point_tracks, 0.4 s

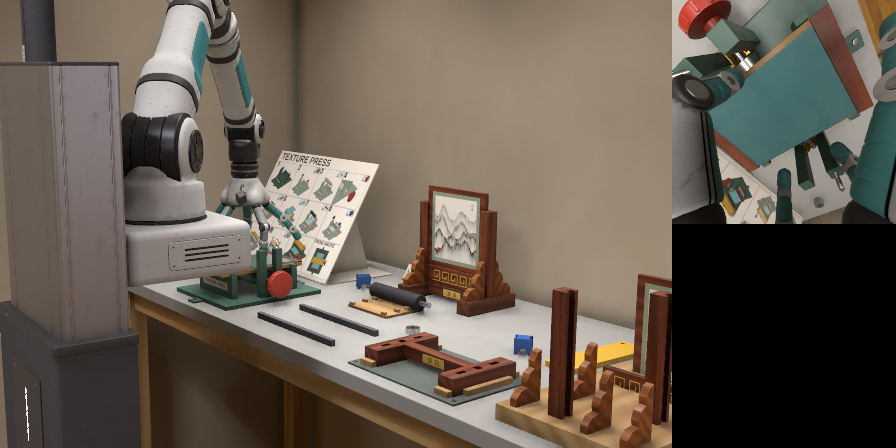R -197 45 2026, -1 98 18, -60 -15 78, 117, tips 0 -72 147, 111 -36 130, 37 52 147, -37 52 147, -111 -37 129. Base. Camera 494, 0 -99 -17
0: (243.9, 189.0, 2.004)
1: (261.3, 249.1, 1.972)
2: (228.2, 238.6, 2.079)
3: (0.000, -0.072, 0.147)
4: (0.111, -0.036, 0.130)
5: (0.037, 0.052, 0.147)
6: (-0.037, 0.052, 0.147)
7: (-0.111, -0.037, 0.129)
base: (0.000, 0.000, 0.000)

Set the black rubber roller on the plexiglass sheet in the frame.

0: (260.4, 160.3, 1.978)
1: (269.5, 221.3, 1.936)
2: (252.5, 211.3, 2.062)
3: (0.000, -0.072, 0.146)
4: (0.111, -0.036, 0.129)
7: (-0.111, -0.036, 0.130)
